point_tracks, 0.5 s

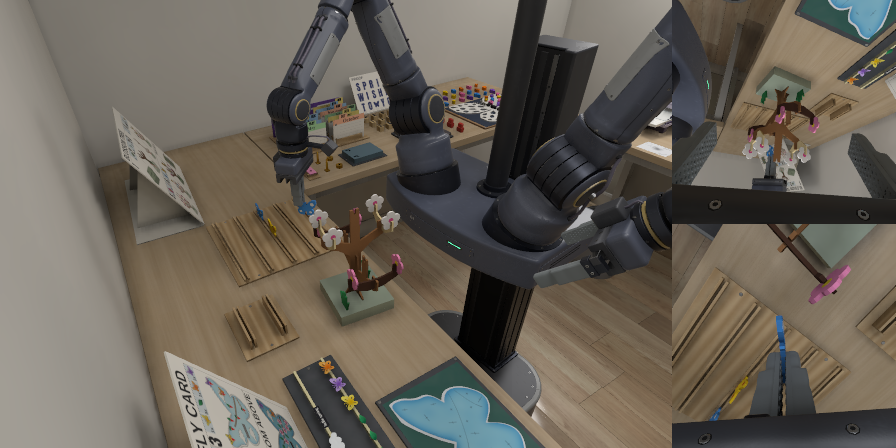R -86 -57 1007, 4 81 58, -29 57 -77, 3. L 326 47 630, -49 36 79, -64 47 -61, 110. Base. Camera 731, -4 -81 -58
0: (292.8, 151.6, 0.937)
1: (299.7, 195.9, 1.016)
2: (296.2, 201.0, 0.998)
10: (646.0, 226.7, 0.535)
11: (543.0, 279.9, 0.591)
12: (572.0, 233.9, 0.670)
base: (0.000, 0.000, 0.000)

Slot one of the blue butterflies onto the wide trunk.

0: (313.4, 145.9, 0.879)
1: (316.9, 193.5, 0.957)
2: (317.3, 198.3, 0.941)
10: (645.9, 226.5, 0.535)
11: (543.0, 279.8, 0.591)
12: (572.0, 233.8, 0.670)
